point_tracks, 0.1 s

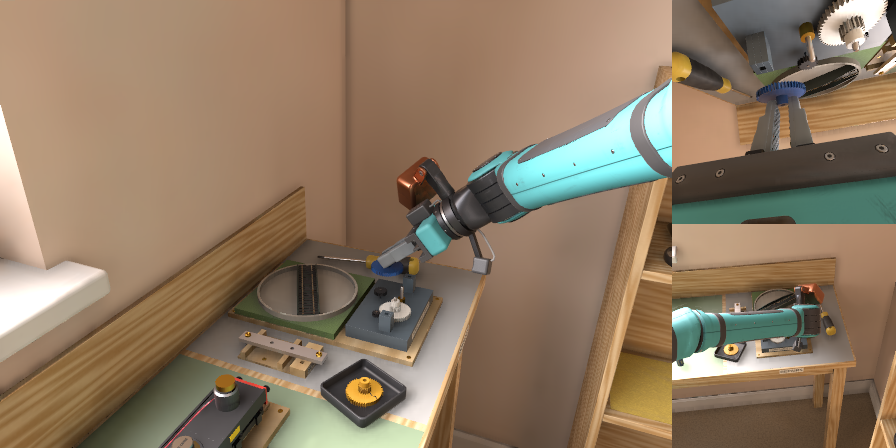R 87 54 855, -68 48 56, -41 39 -83, 12. Camera 494, -1 -91 -42
0: (445.7, 221.1, 0.788)
1: (390.8, 251.7, 0.868)
2: (384.6, 260.2, 0.841)

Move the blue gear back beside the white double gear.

0: (456.8, 223.8, 0.762)
1: (398.7, 255.7, 0.840)
2: (393.4, 263.1, 0.817)
